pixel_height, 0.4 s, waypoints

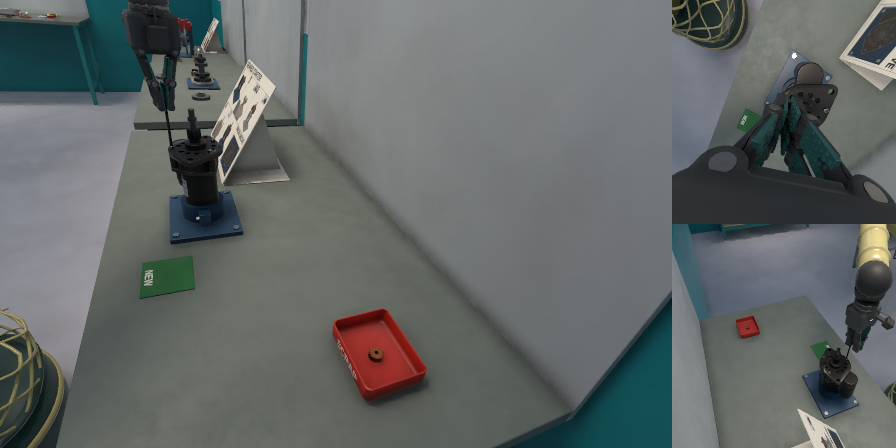R -322 194 712, -1 100 -1, 82 2 57, 4. Base. Camera 464, 5 53 84, 100 -9 0

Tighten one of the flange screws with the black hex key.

R166099268499560500496 B500500500
